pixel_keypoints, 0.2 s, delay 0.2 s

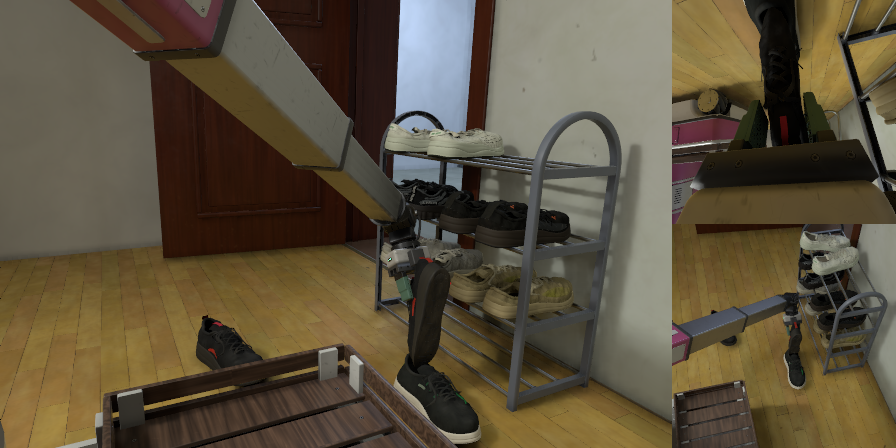R 187 159 1091, 20 93 -29, 93 -8 37, 46. Camera 640, 1 -97 -23

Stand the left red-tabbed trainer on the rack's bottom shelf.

R554517555555589558576584554
